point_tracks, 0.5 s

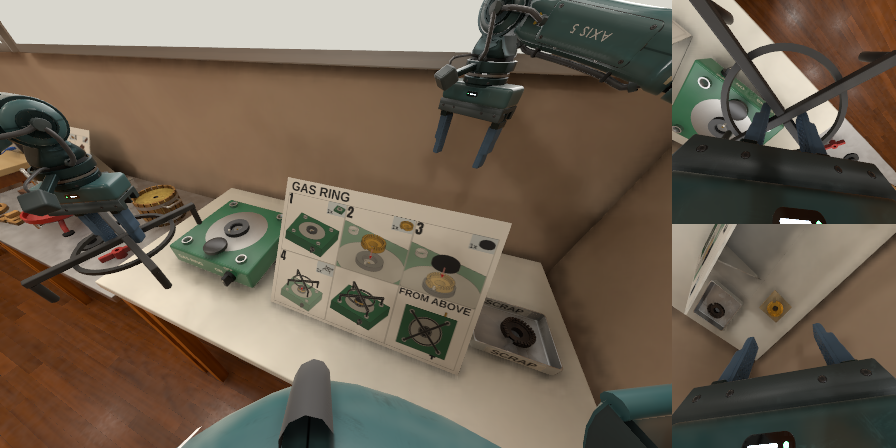R 244 -142 448, 0 76 65, -58 -53 62, 78. L -404 24 427, 1 76 65, -99 10 -11, 36. Base. Head -5 40. Camera 499, 0 -77 -64
0: (482.4, 82.2, 0.370)
1: (480.8, 161.0, 0.418)
2: (436.0, 144.6, 0.479)
10: (75.8, 179.9, 0.350)
11: (107.1, 237.2, 0.424)
12: (139.5, 234.1, 0.431)
base: (0.000, 0.000, 0.000)
head: (-0.087, 0.697)

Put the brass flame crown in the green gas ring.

0: (478.8, 105.4, 0.390)
1: (477.6, 178.1, 0.438)
2: (434.9, 160.2, 0.499)
10: (74.3, 178.4, 0.347)
11: (116.4, 235.2, 0.424)
12: (128.4, 234.0, 0.426)
head: (-0.086, 0.694)
